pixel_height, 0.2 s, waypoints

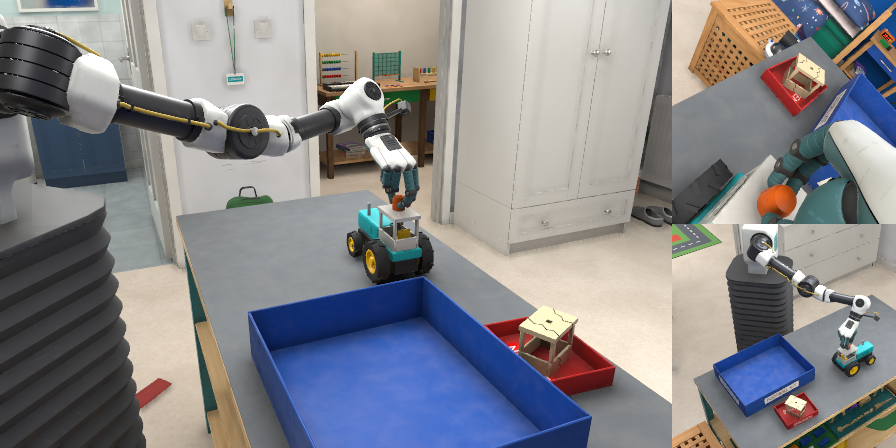R 123 385 1109, 0 100 0, 57 0 -82, 19, tips 15 29 124, 24 63 125, 6 63 125, -10 42 56, -22 42 51. Base. Camera 561, -1 37 93, 100 2 0

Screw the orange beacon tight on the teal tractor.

R398198177500499500485t502512496i498493498m500495498r500500500l501499501 B500500500
